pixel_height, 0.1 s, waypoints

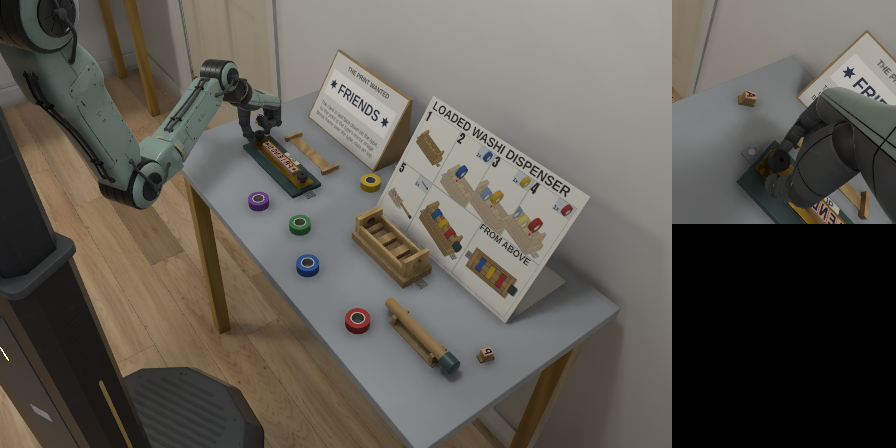R -193 949 1346, 0 100 -1, 64 1 77, 19, tips 19 29 148, 20 83 150, 8 52 89, -13 48 79. Base. Camera 996, 1 69 73, 100 -1 0

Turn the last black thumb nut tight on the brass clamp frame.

R259132048501478500501t500500500i500500500m500500500r500500500 B501500500
